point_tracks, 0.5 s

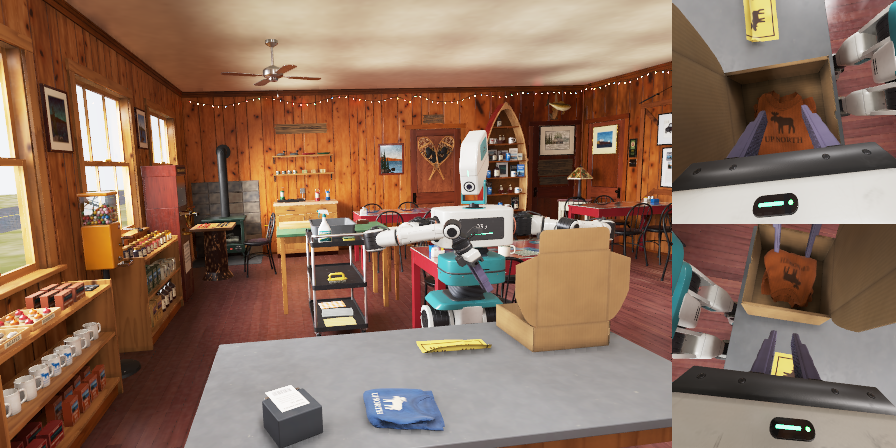R 559 233 1634, 53 83 15, 12 10 -99, 27. L 788 253 1669, -31 95 6, -12 -10 99, 65. Base. Camera 672, -4 -99 -13
0: (470.0, 259.4, 1.615)
1: (482.8, 284.3, 1.657)
2: (488.7, 287.5, 1.610)
10: (554.0, 260.0, 1.662)
11: (536.7, 287.1, 1.711)
12: (549.8, 292.8, 1.628)
base: (0.000, 0.000, 0.000)

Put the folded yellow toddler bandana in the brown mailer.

0: (453.3, 264.0, 1.606)
1: (465.0, 291.4, 1.639)
2: (470.4, 293.9, 1.592)
10: (532.7, 259.4, 1.648)
11: (522.5, 289.8, 1.669)
12: (529.1, 291.8, 1.625)
